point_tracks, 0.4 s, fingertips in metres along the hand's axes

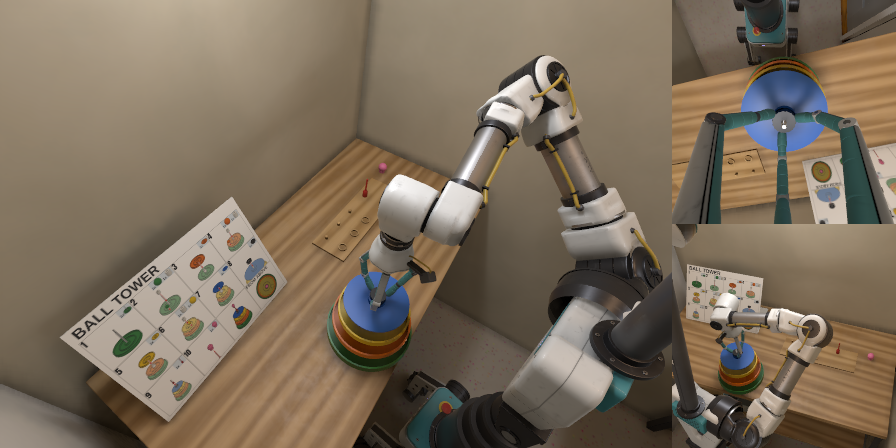R 96 158 755, -5 65 76, -97 15 -19, 33, tips 0 -22 198, 14 17 199, -23 10 200. Base. Camera 862, 5 -65 -76
0: (387.3, 263.7, 0.664)
1: (389.5, 291.5, 0.760)
2: (366.9, 296.0, 0.750)
3 thumb: (0.000, -0.022, 0.198)
4 index: (0.014, 0.017, 0.199)
5 middle: (-0.023, 0.010, 0.200)
base: (0.000, 0.000, 0.000)

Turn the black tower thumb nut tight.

0: (387.0, 263.2, 0.665)
1: (391.6, 290.5, 0.763)
2: (364.5, 296.1, 0.750)
3 thumb: (0.000, -0.028, 0.199)
4 index: (0.023, 0.018, 0.199)
5 middle: (-0.026, 0.013, 0.200)
